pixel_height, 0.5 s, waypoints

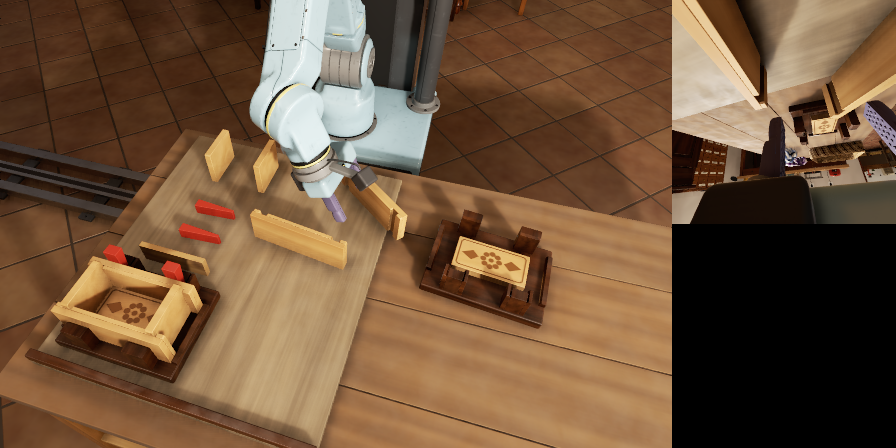R 7 572 482, 38 91 -18, 42 1 91, 72. Camera 689, 0 78 62, 100 0 0

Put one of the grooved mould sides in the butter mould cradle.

R293216119502501500500
